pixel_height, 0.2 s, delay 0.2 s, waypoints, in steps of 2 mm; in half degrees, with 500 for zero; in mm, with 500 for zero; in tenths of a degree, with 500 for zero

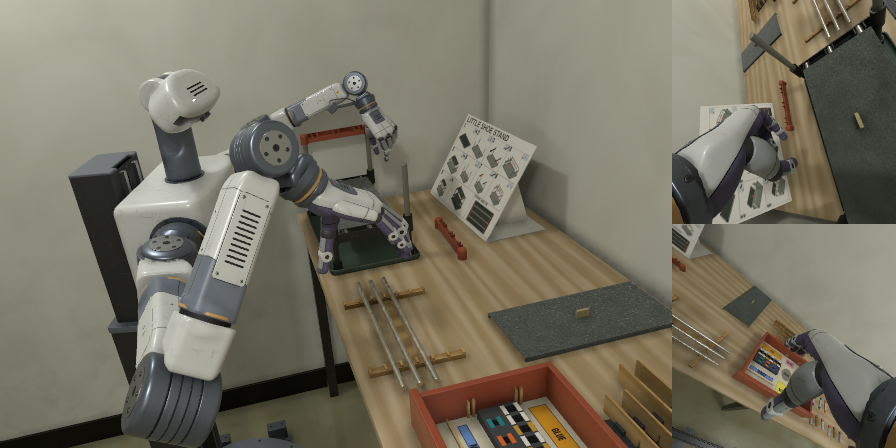R -6 388 713, 6 100 3, 97 -6 24, 96, tips 15 -12 123, 21 106 124, 4 106 125, -13 107 122, -28 104 102. L 79 529 1598, 8 95 30, -52 -22 83, 19, tips 15 -23 124, 15 -70 126, 7 -43 74, -10 -40 66, -21 -39 59. Base. Camera 1572, -5 42 90, 99 11 0

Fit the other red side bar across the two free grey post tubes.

R361255592 L410176492472541515499t500500500i500499500m500500500r500500500l500500499 B500500500
